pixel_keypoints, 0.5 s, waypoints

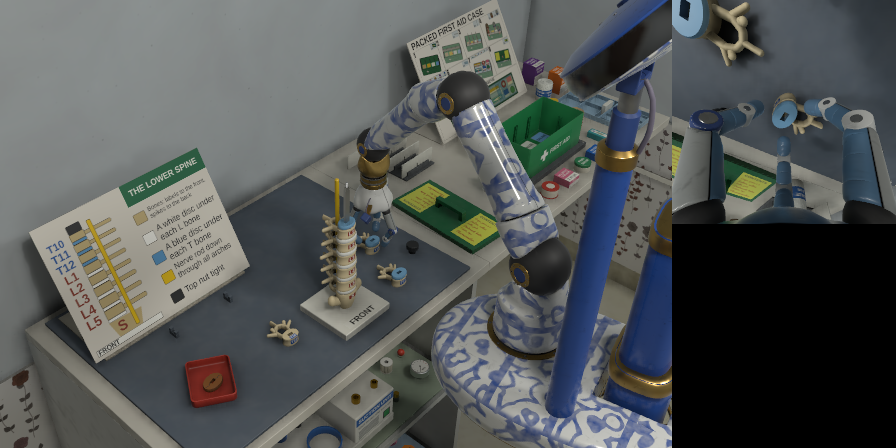R 87 27 2013, 2 80 60, -74 -40 55, 53, tips 0 -34 146, 30 17 146, -30 17 146. Base. Camera 2102, -1 -79 -61

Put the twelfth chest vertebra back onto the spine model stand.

R536464506545533508526518504t500507500i493496500m507496500 B500500500
